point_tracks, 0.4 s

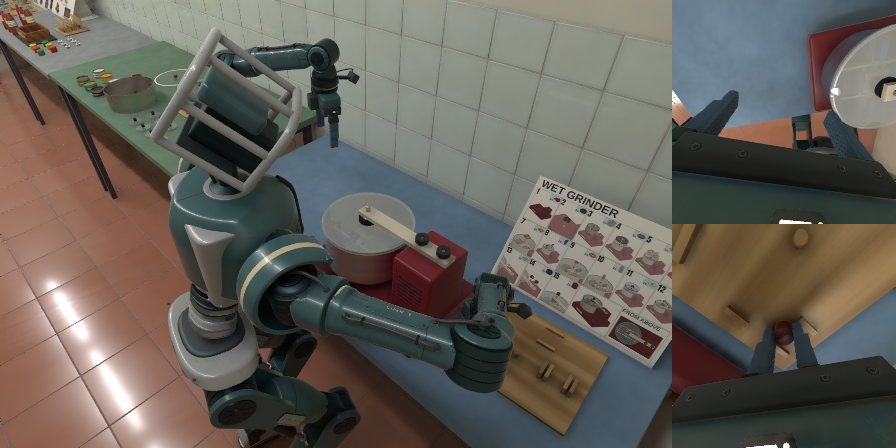R 331 292 1066, 5 76 65, 23 62 -75, 23. L -24 -247 1215, 3 76 65, 31 61 -73, 110. Base. Camera 952, -4 -76 -65
0: (483.7, 314.8, 0.988)
1: (471.1, 339.3, 1.082)
2: (479.6, 354.3, 1.050)
10: (324.3, 88.7, 1.137)
11: (333.6, 142.8, 1.168)
12: (319.2, 120.5, 1.262)
base: (0.000, 0.000, 0.000)

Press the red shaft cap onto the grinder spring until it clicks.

0: (489.6, 292.9, 0.940)
1: (477.9, 324.4, 1.025)
2: (482.1, 331.5, 1.011)
10: (324.6, 88.6, 1.137)
11: (333.9, 142.7, 1.168)
12: (319.5, 120.4, 1.262)
